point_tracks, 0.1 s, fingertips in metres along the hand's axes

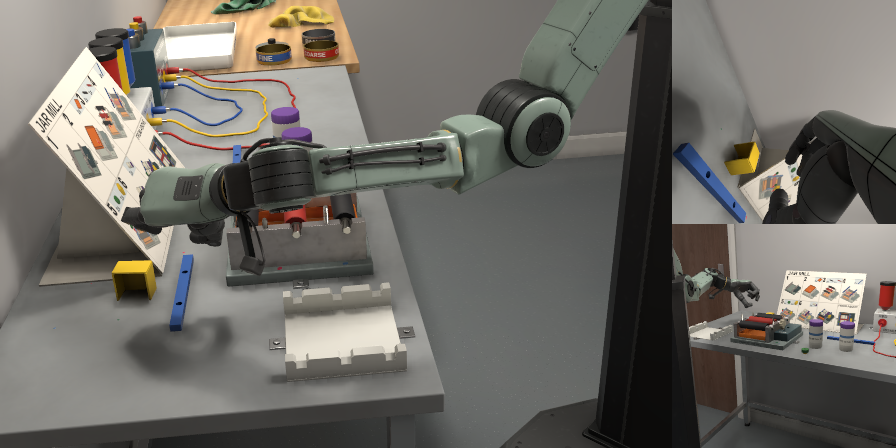R -228 13 1183, -18 32 93, -97 -21 -11, 23, tips 22 26 129, 23 83 130, 8 53 89, -13 48 80. Base. Camera 646, -5 -89 -45
0: (173.8, 202.5, 1.072)
1: (189.3, 235.1, 1.186)
2: (158.9, 228.9, 1.181)
3 thumb: (0.022, 0.026, 0.129)
4 index: (0.023, 0.083, 0.130)
5 middle: (0.008, 0.053, 0.089)
6 ring: (-0.013, 0.048, 0.080)
base: (0.000, 0.000, 0.000)

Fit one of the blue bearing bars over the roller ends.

0: (169.4, 225.1, 1.065)
1: (185.4, 256.9, 1.177)
2: (160.9, 254.0, 1.174)
3 thumb: (0.022, 0.033, 0.128)
4 index: (0.023, 0.080, 0.130)
5 middle: (0.008, 0.053, 0.090)
